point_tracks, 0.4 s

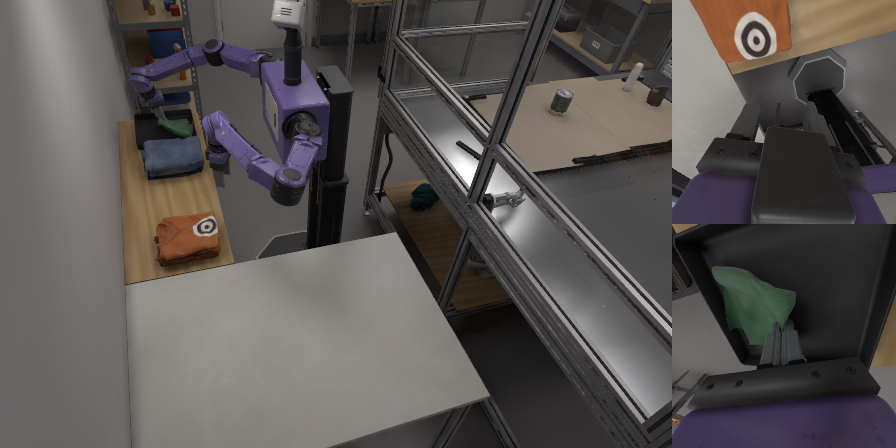R -794 -483 2191, 16 64 75, -93 35 -10, 4. L -389 -161 1658, -8 71 70, 11 -69 71, 59. Base. Camera 1329, 7 -71 -70
0: (148.7, 94.7, 2.102)
1: (163.1, 116.1, 2.193)
2: (158.0, 117.8, 2.190)
10: (218.8, 147.8, 1.574)
11: (225.1, 169.2, 1.686)
12: (218.7, 183.6, 1.630)
base: (0.000, 0.000, 0.000)

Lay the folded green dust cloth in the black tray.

0: (148.0, 95.7, 2.102)
1: (161.5, 117.3, 2.193)
2: (157.2, 118.6, 2.191)
10: (218.8, 147.8, 1.574)
11: (225.1, 169.3, 1.686)
12: (218.7, 183.7, 1.629)
